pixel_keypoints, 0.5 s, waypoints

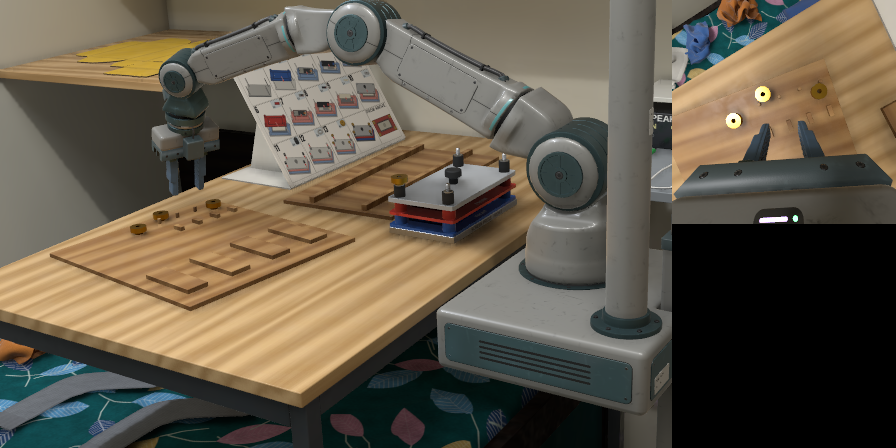R -272 -72 1909, -6 83 55, 86 -23 45, 39. Base. Camera 1461, -7 -94 -33

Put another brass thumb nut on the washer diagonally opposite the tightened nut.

R310374491290470479310455492 B500500500
